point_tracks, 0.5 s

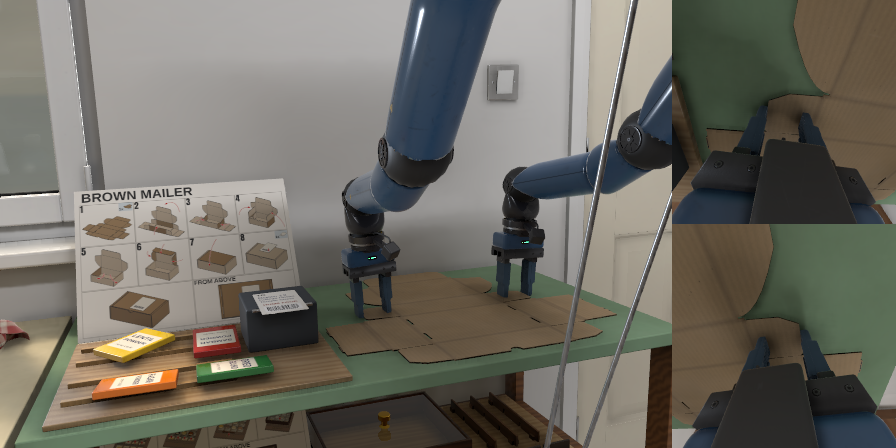R 379 140 1215, -2 99 16, 96 -2 27, 46. L 73 165 1131, 10 98 19, 96 -15 26, 47. Base. Camera 376, -4 -98 -17
0: (517.6, 233.1, 1.196)
1: (499.8, 289.6, 1.206)
2: (527.2, 287.9, 1.224)
10: (366.4, 247.9, 1.108)
11: (387.5, 303.7, 1.139)
12: (355.8, 309.9, 1.122)
base: (0.000, 0.000, 0.000)

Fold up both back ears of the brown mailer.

0: (515.2, 218.6, 1.189)
1: (495.2, 274.8, 1.197)
2: (521.6, 275.0, 1.215)
10: (368.8, 231.8, 1.104)
11: (392.3, 286.8, 1.137)
12: (362.0, 294.2, 1.121)
